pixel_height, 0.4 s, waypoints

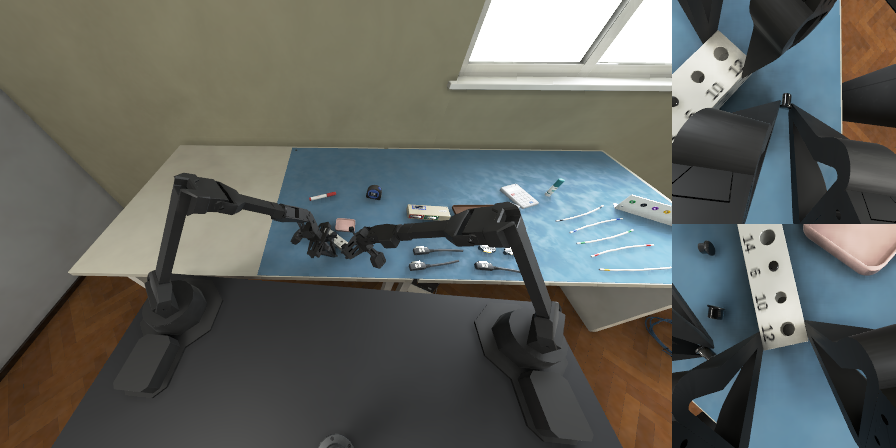R 47 739 506, -38 86 35, 68 0 73, 39. L -13 728 465, 47 87 -17, -26 -4 -96, 9. Camera 761, 0 76 65, 100 0 0

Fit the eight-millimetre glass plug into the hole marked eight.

R347246021498500500495 L330247050470445497495
